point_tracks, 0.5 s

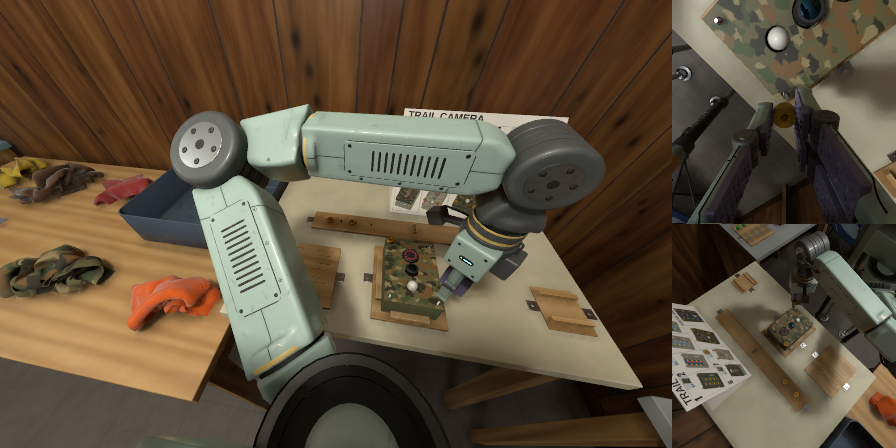R 202 113 398, 0 70 71, 77 -46 45, 18. Base. Camera 489, 0 -70 -71
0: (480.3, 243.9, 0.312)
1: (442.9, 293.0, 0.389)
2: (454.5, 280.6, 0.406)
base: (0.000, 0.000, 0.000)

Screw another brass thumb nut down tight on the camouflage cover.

0: (472.8, 253.3, 0.329)
1: (439.2, 297.7, 0.407)
2: (448.9, 287.3, 0.422)
